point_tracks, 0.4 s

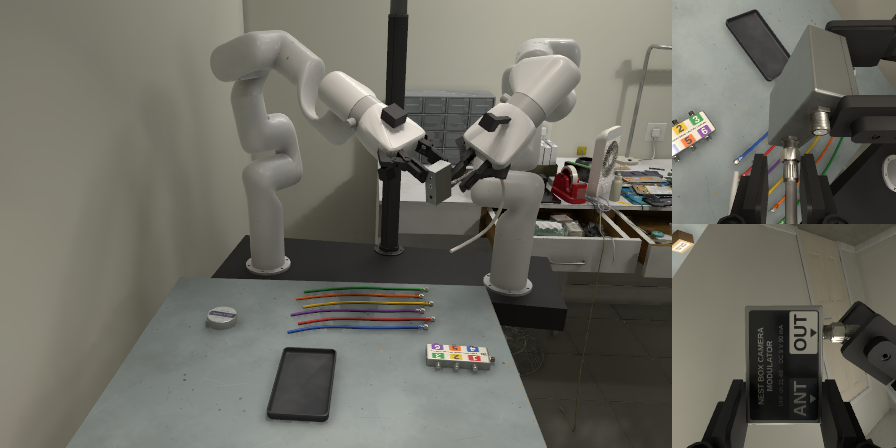R 167 -110 1035, 65 63 -43, 75 -44 49, 44. L 243 -92 1064, -68 73 3, -65 -62 44, 20. Camera 665, 0 -92 -38
0: (381.2, 127.0, 1.087)
1: (413.7, 170.0, 1.019)
2: (437.2, 156.6, 1.051)
10: (507.4, 128.0, 1.060)
11: (455.7, 168.5, 1.072)
12: (471.4, 180.8, 1.055)

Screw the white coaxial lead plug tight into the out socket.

0: (381.2, 126.8, 1.087)
1: (415.6, 168.7, 1.022)
2: (435.6, 157.3, 1.048)
10: (527.0, 161.6, 1.058)
11: (462.8, 170.3, 1.060)
12: (467.2, 189.6, 1.073)
